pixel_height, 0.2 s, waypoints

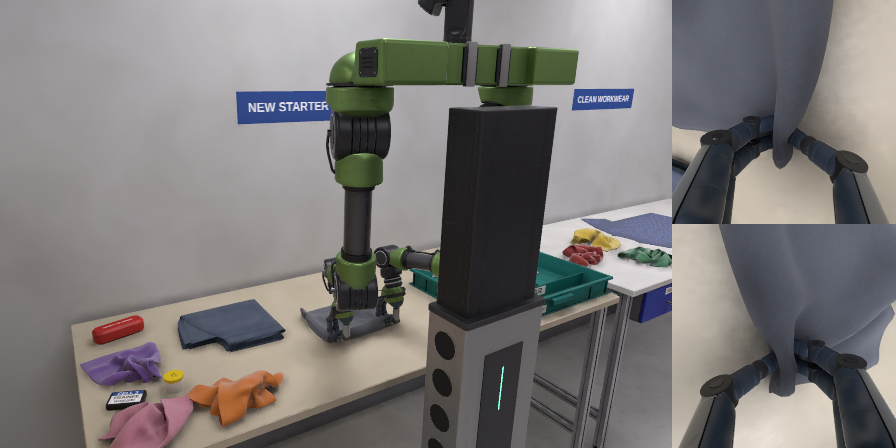R 175 793 1535, -15 96 25, -50 -29 81, 6, tips 0 -10 141, 12 13 145, -12 13 145. L 6 793 1422, -15 96 25, 50 29 -82, 6, tips 0 10 141, 12 -13 145, -12 -14 145. Base. Camera 815, 0 28 96, 100 0 0

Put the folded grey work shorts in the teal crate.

R384319020503500502494t500518490i500482492m500482492 L336335022504500502494t500479489i500520491m500520491 B500500500
